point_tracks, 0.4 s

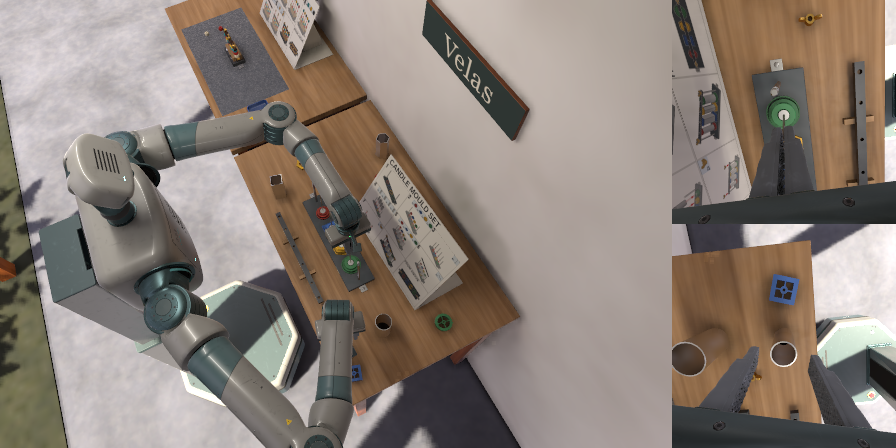R 19 336 1345, 6 44 89, -98 20 -4, 64. L 43 81 1455, 6 45 89, -90 42 -15, 3. Base. Camera 2335, -6 -45 -89
0: (339.6, 327.0, 1.237)
1: (355.4, 333.7, 1.346)
2: (327.6, 339.7, 1.343)
10: (347.2, 232.4, 1.348)
11: (345.3, 249.9, 1.454)
12: (351.7, 246.9, 1.457)
base: (0.000, 0.000, 0.000)

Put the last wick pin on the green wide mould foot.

0: (339.7, 327.4, 1.246)
1: (355.3, 334.2, 1.354)
2: (327.7, 339.9, 1.351)
10: (347.2, 232.7, 1.350)
11: (342.5, 251.6, 1.454)
12: (354.6, 245.7, 1.461)
